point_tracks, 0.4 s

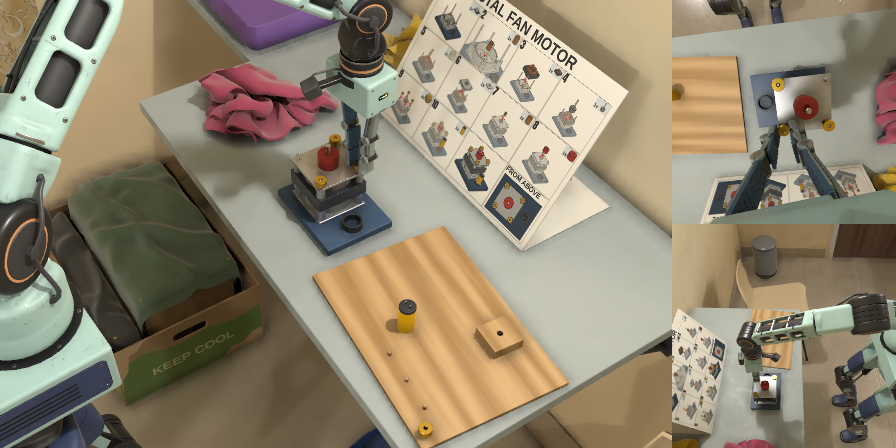R 37 -105 1435, 0 68 73, -65 -55 52, 18. Base. Camera 1092, 0 -69 -73
0: (359.8, 97.1, 1.347)
1: (366.6, 162.7, 1.425)
2: (350.6, 150.4, 1.445)
base: (0.000, 0.000, 0.000)

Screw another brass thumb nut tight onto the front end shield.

0: (359.8, 97.1, 1.347)
1: (361.9, 160.3, 1.429)
2: (355.2, 152.7, 1.441)
